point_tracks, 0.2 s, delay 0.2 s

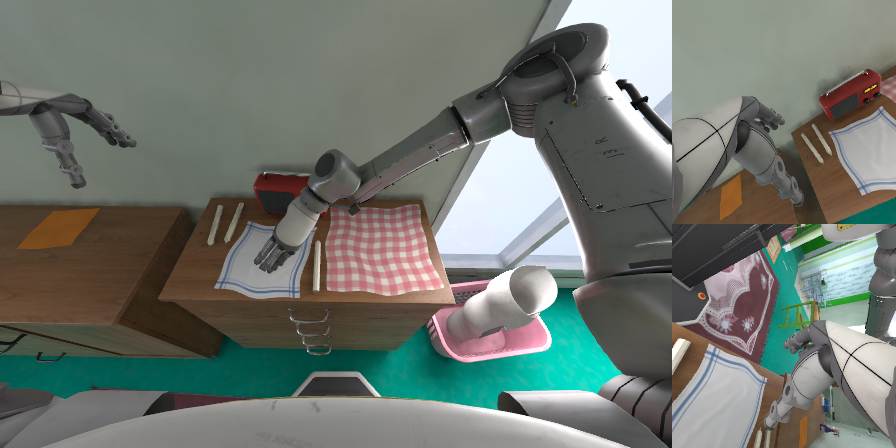R -135 56 555, -52 34 78, -38 73 -57, 104, tips 9 -10 133, 25 112 135, 6 113 135, -11 113 131. L -423 -119 410, 0 63 77, 0 77 -63, 104, tips 9 10 133, 25 -112 135, 7 -113 135, -11 -113 131. Base. Head 0 50. Camera 1528, 0 -63 -77
0: (300.2, 230.4, 0.461)
1: (292.8, 226.9, 0.590)
2: (266.9, 266.4, 0.520)
3: (0.009, -0.010, 0.133)
4: (0.025, 0.112, 0.135)
5: (0.006, 0.113, 0.135)
6: (-0.011, 0.113, 0.131)
10: (36.2, 85.0, 0.317)
11: (79.4, 179.8, 0.371)
12: (124.1, 139.7, 0.449)
13: (0.009, 0.010, 0.133)
14: (0.025, -0.112, 0.135)
15: (0.007, -0.113, 0.135)
16: (-0.011, -0.113, 0.131)
base: (0.000, 0.000, 0.000)
head: (0.000, 0.880)

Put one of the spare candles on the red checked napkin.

0: (303.4, 221.7, 0.536)
1: (324.0, 240.3, 0.652)
2: (281.5, 251.3, 0.617)
5: (0.007, 0.113, 0.135)
10: (35.8, 84.6, 0.317)
11: (79.3, 179.7, 0.370)
12: (123.9, 139.4, 0.449)
